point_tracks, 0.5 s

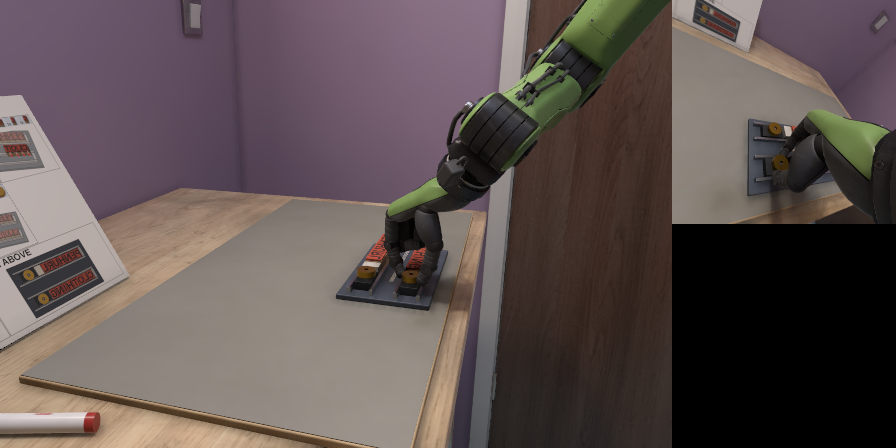R 100 64 743, -1 96 29, -66 -22 72, 12, tips 15 28 124, 16 64 125, 6 45 62, -10 43 56. Base. Camera 320, 0 -96 -29
0: (414.4, 183.0, 0.709)
1: (419.5, 274.4, 0.732)
2: (401.4, 267.7, 0.755)
3: (0.015, 0.028, 0.124)
4: (0.016, 0.064, 0.125)
5: (0.006, 0.045, 0.062)
6: (-0.010, 0.043, 0.056)
base: (0.000, 0.000, 0.000)

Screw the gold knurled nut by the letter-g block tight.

0: (414.2, 183.0, 0.709)
1: (423.8, 271.0, 0.744)
2: (396.3, 271.1, 0.743)
3: (0.014, 0.025, 0.124)
4: (0.017, 0.068, 0.125)
5: (0.006, 0.044, 0.065)
6: (-0.010, 0.042, 0.058)
